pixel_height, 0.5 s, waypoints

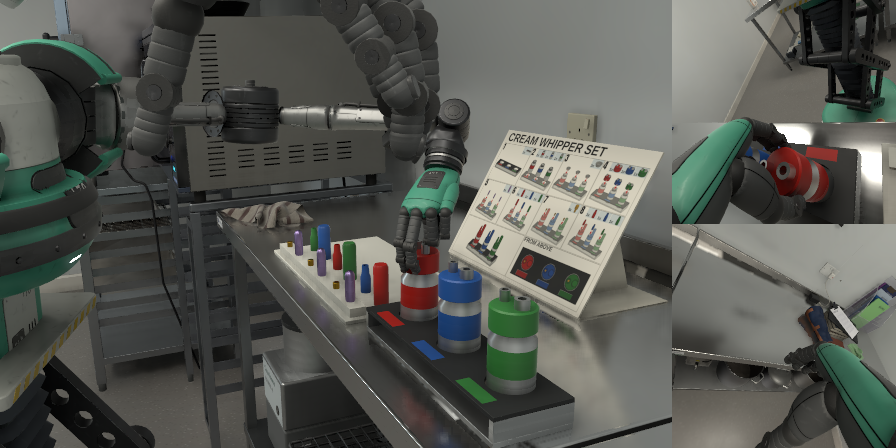R -28 28 287, -1 100 0, 99 1 -13, 96, tips 15 -12 123, 21 106 124, 4 106 125, -13 107 122, -28 104 102. L 118 295 934, 0 100 -1, 50 0 87, 54, tips 15 -12 125, 25 -80 125, 7 -81 126, -10 -43 56, -22 -42 51. Base. Camera 426, -1 25 97, 100 3 0

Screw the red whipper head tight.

R275127398 L418254136501432501511t500505500i499495500m500495500r500502506l501502505 B500500500
